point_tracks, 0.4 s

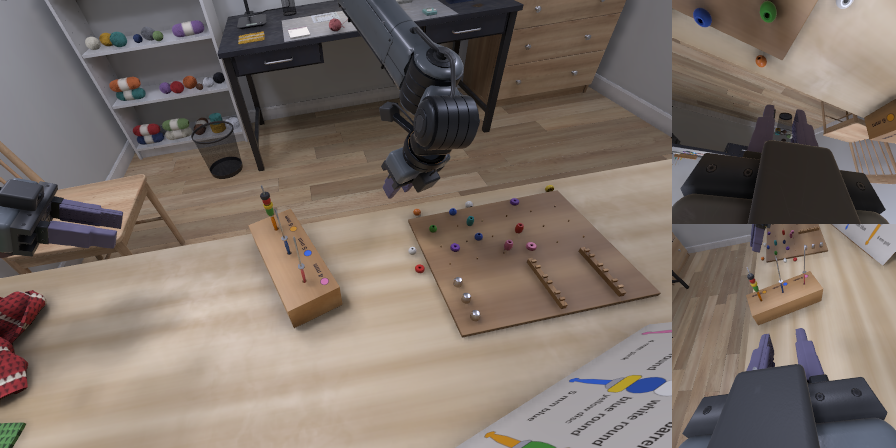R -325 6 498, 88 18 44, 22 67 -71, 30. L 118 -72 667, -15 31 94, -89 38 -26, 26. Base. Camera 512, -10 -70 -70
0: (-0.7, 211.3, 0.445)
1: (112.7, 215.9, 0.516)
2: (104.0, 239.9, 0.480)
10: (419.9, 154.4, 0.554)
11: (386.3, 189.7, 0.661)
12: (406.3, 181.4, 0.673)
base: (0.000, 0.000, 0.000)

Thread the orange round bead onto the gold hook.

0: (-0.6, 211.3, 0.445)
1: (112.8, 215.9, 0.516)
2: (104.2, 239.8, 0.480)
10: (445.7, 169.5, 0.575)
11: (406.8, 197.2, 0.684)
12: (425.5, 188.6, 0.696)
